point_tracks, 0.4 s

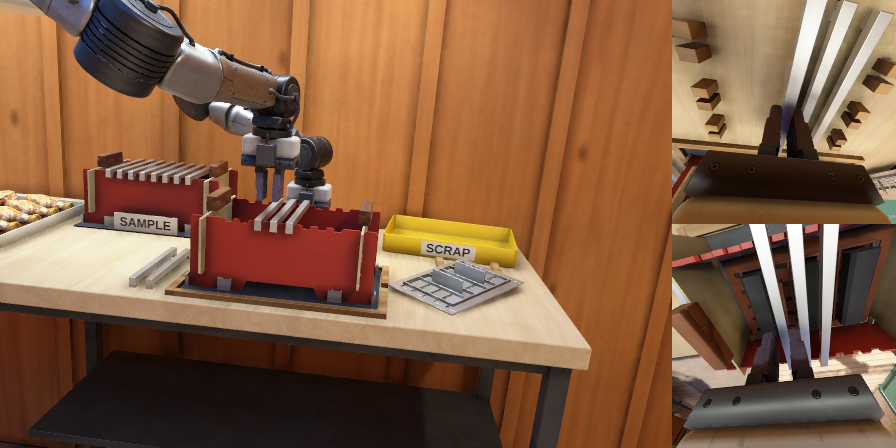R -120 -56 1027, -7 97 25, 99 10 -9, 16. L -66 11 1295, -7 97 25, 99 10 -10, 11. Base. Camera 1219, 7 -97 -25
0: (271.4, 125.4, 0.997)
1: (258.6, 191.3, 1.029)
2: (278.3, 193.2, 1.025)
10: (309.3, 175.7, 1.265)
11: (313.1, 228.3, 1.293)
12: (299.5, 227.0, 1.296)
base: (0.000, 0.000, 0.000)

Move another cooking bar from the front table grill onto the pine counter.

0: (271.4, 128.1, 0.998)
1: (258.7, 193.8, 1.030)
2: (278.4, 195.7, 1.027)
10: (309.1, 177.1, 1.265)
11: (311.7, 229.5, 1.294)
12: (300.5, 228.4, 1.296)
